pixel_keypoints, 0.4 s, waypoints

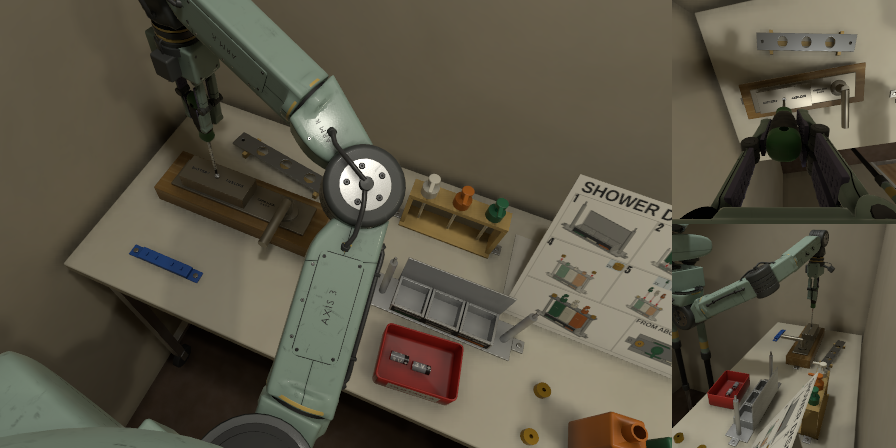R -226 -187 723, -7 52 85, 84 49 -23, 31. Base. Camera 797, 7 -52 -85

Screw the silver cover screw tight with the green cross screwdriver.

R348241501352336486377328515
